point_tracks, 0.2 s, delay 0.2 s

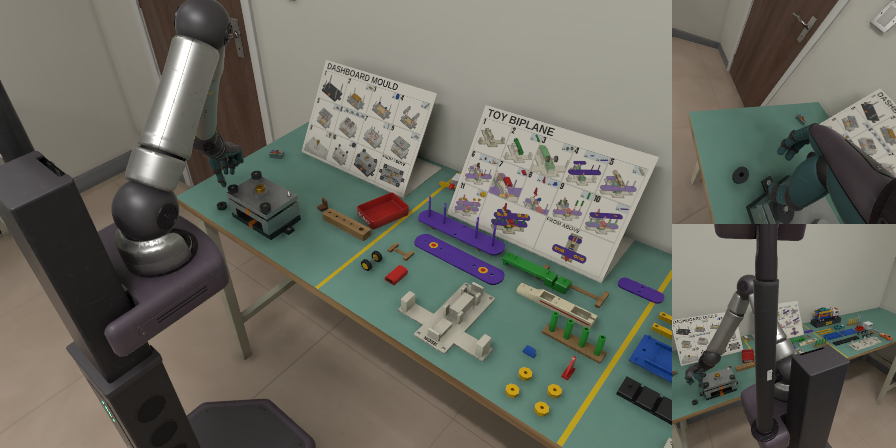R -306 -133 1526, 8 75 66, 12 -66 74, 41, tips 15 19 125, 24 75 126, 6 75 126, -10 40 66, -21 39 59. Base. Camera 941, -8 -77 -63
0: (215.4, 138.7, 1.446)
1: (222.1, 181.8, 1.503)
2: (228.0, 168.7, 1.548)
3: (0.015, 0.019, 0.125)
4: (0.024, 0.075, 0.126)
5: (0.006, 0.075, 0.126)
6: (-0.010, 0.040, 0.066)
7: (-0.021, 0.039, 0.059)
base: (0.000, 0.000, 0.000)

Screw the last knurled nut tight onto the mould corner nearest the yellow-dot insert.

0: (210.1, 130.8, 1.433)
1: (211.9, 173.6, 1.496)
2: (230.6, 163.3, 1.525)
3: (0.015, 0.018, 0.125)
4: (0.024, 0.076, 0.126)
5: (0.006, 0.076, 0.126)
